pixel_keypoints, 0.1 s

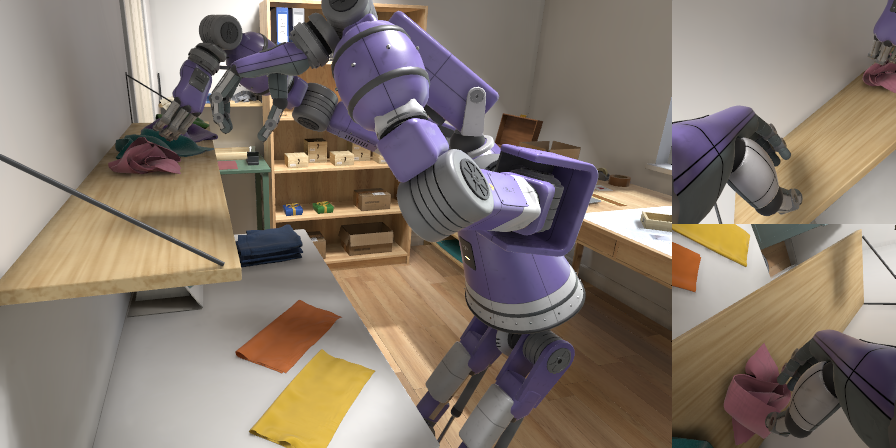R -348 -203 1001, -71 57 40, 18 71 -68, 36, tips 15 21 124, 21 72 126, 4 73 126, -13 73 122. L -135 -144 716, -28 91 30, 96 23 18, 38, tips 15 -20 124, 21 -73 125, 4 -73 125, -13 -74 122. Base. Camera 1460, 2 -94 -33

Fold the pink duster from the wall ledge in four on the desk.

R370297511334348501335368506t500500500i500500500m499500500r500500500 L428233500t500500500i500500500m500500500
